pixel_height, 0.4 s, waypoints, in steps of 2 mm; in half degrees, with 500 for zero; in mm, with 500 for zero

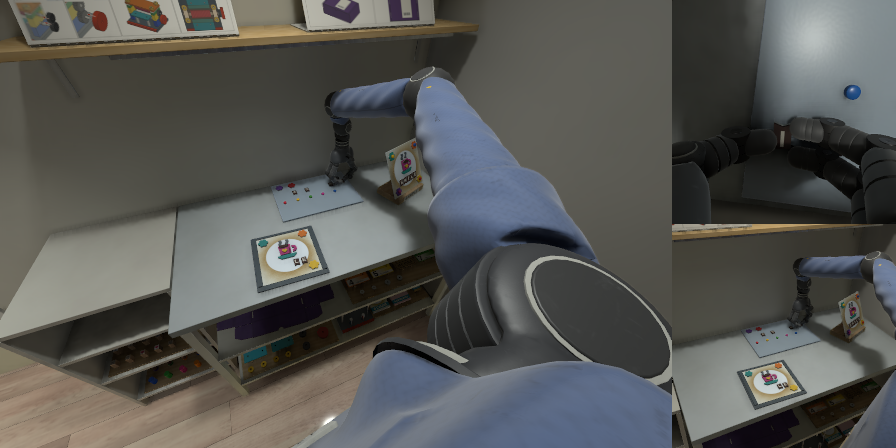R 26 674 1005, 0 100 -1, -88 0 -48, 10, tips 0 -18 159, 15 14 160, -15 14 160. Camera 1493, 0 69 72, 100 0 0

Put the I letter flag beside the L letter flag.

R340178415500500500490t500506496i500494497m500495498
